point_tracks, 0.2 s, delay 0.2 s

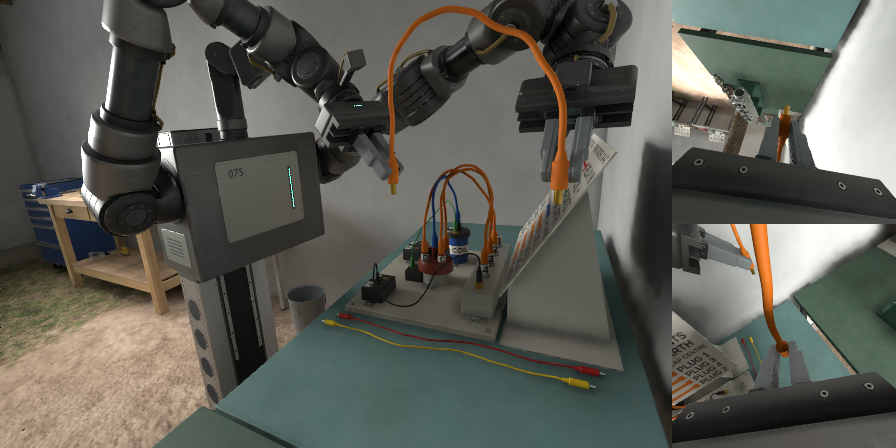R 77 -80 513, 49 79 -36, -79 23 -57, 14. L 242 -60 381, -36 86 -35, 79 9 -60, 14. Base. Camera 1237, -9 -96 -26
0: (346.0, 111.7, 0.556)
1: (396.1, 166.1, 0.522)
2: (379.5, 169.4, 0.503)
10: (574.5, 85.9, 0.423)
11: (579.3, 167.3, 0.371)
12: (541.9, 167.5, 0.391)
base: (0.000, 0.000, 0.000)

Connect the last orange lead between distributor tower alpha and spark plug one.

0: (346.5, 111.8, 0.557)
1: (393.2, 166.8, 0.519)
2: (383.5, 168.7, 0.508)
10: (575.3, 85.3, 0.423)
11: (572.2, 166.5, 0.376)
12: (550.3, 166.6, 0.388)
base: (0.000, 0.000, 0.102)
